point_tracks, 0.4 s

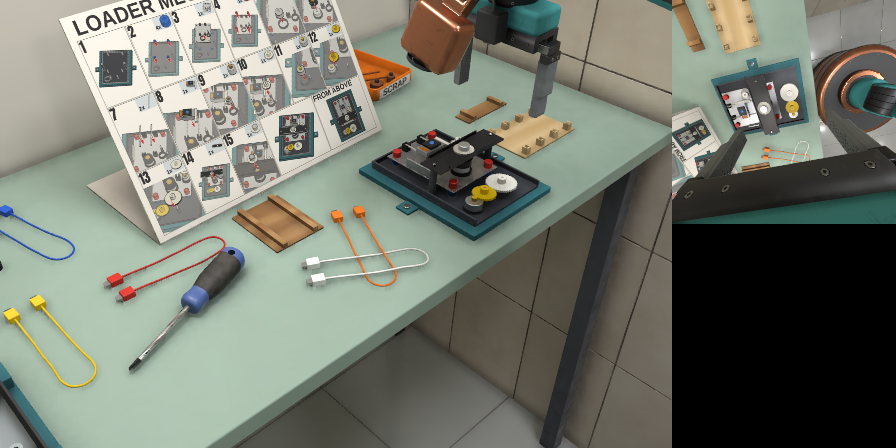R 207 -171 948, 0 79 61, 67 45 -59, 110. Base. Camera 1460, 0 -80 -61
0: (511.0, -3.9, 0.875)
1: (458.1, 71.7, 0.986)
2: (540.2, 106.7, 0.909)
base: (0.000, 0.000, 0.000)

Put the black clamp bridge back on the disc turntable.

done
